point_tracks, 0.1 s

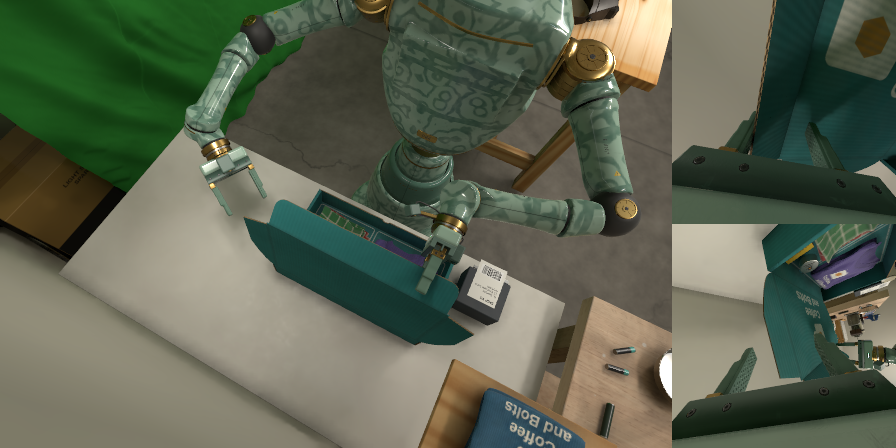R -216 -53 921, 47 88 10, 85 -48 22, 81. L 165 127 754, -47 86 -20, 5 25 97, 62. Base. Camera 1864, 2 -39 -92
0: (220.1, 156.3, 0.909)
1: (225.7, 210.9, 0.909)
2: (263.6, 191.4, 0.932)
10: (444.0, 234.7, 0.778)
11: (415.5, 289.3, 0.794)
12: (422.1, 285.5, 0.715)
base: (0.000, 0.000, 0.000)

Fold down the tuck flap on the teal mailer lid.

0: (219.9, 156.8, 0.909)
1: (225.6, 211.4, 0.910)
2: (263.5, 191.9, 0.932)
10: (443.0, 236.7, 0.782)
11: (414.9, 290.9, 0.799)
12: (421.0, 287.7, 0.720)
